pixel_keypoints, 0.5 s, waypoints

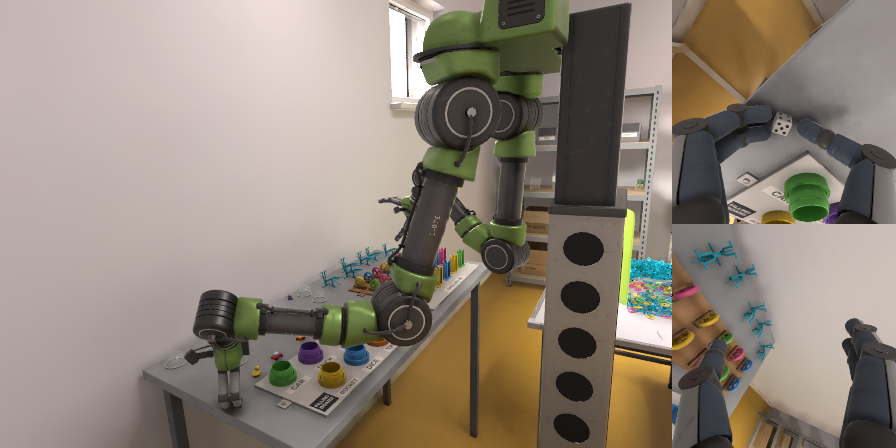R 201 -19 1492, -53 31 79, -33 -93 15, 126, tips 0 -75 146, 12 74 147, -12 74 147. L -214 372 866, 7 97 21, -14 -20 97, 25, tips 0 22 129, 12 -20 131, -12 -20 131. Base. Camera 532, -6 -98 -21

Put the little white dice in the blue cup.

R576474501560519500547463501i500500500m500500500 L392682499400752494398766505t500494501i500507500m500507500 B500500500
